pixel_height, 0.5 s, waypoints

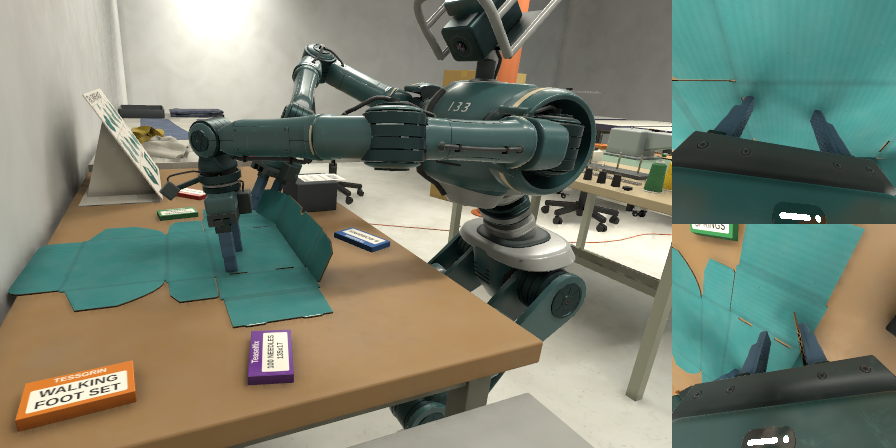R -159 275 946, -38 92 -13, 52 33 79, 40. L -171 303 720, 12 99 2, -12 0 99, 80. Base. Camera 319, 1 31 95, 100 -4 0

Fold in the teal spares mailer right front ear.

R261212044537403502501 L233262000502501499501 B500500500
